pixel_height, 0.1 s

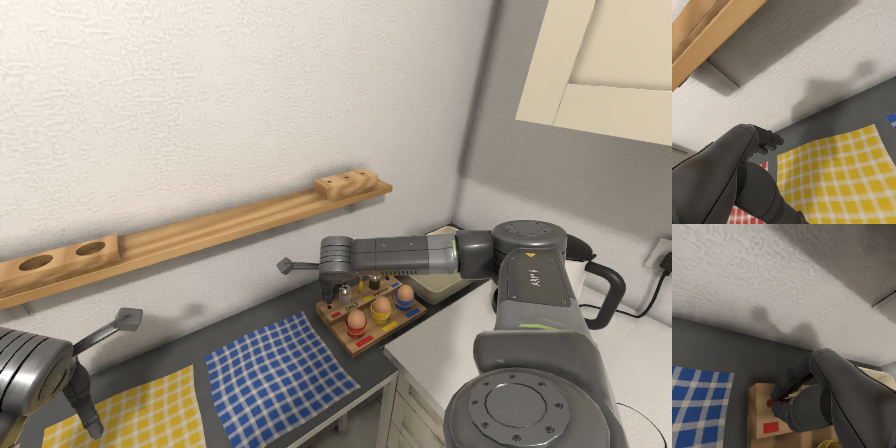R -17 529 556, 1 100 0, -7 0 100, 0, tips 15 38 124, 24 51 125, 6 55 125, -10 43 56, -22 42 51. L -382 463 263, 0 100 0, 75 0 -66, 96, tips 15 12 123, 21 -106 124, 4 -106 125, -13 -107 122, -28 -104 102. Base. Head -49 30. Camera 599, 0 50 87, 100 0 0

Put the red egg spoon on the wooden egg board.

R328296070t500499500i500500499m500500499r500500500l500500500 L083401135 B500500500
